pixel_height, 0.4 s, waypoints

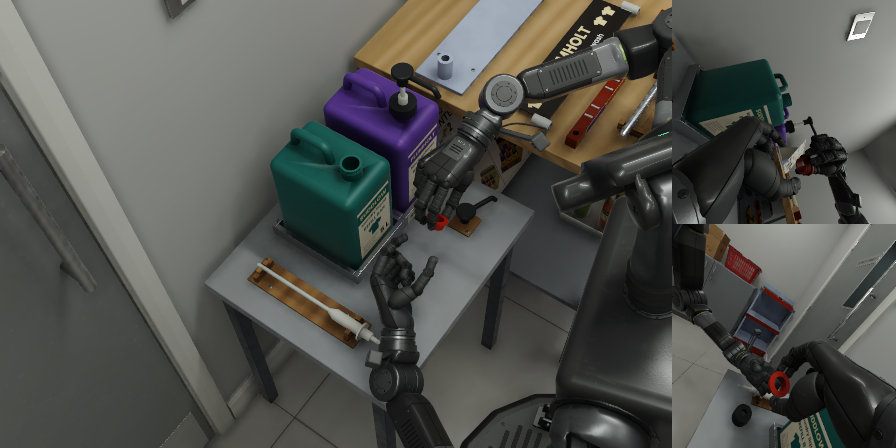R 74 1158 773, -29 87 -39, -64 -48 -60, 36, tips 15 21 124, 24 72 125, 6 72 125, -10 40 66, -22 39 59. L 35 1200 730, 62 -49 61, 69 -3 -72, 33, tips 15 -13 125, 15 -80 125, 7 -43 73, -10 -41 62, -21 -39 58. Base. Camera 1397, -7 83 55, 100 8 0

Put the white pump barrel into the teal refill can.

R434205253506511492498t500502500i500500500m500499500r500500500l500500500 L398261191498513534500t500500500i500500500m500500501r500500503l500500502 B500500500
